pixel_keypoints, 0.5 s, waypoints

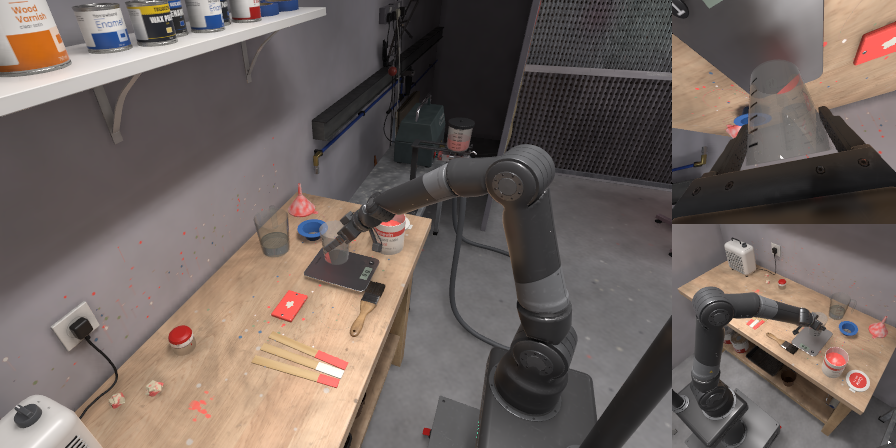R 4 49 1226, -56 43 71, -51 50 -70, 94. Camera 876, -3 -82 -58

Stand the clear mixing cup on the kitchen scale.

R521511516510518519490550513
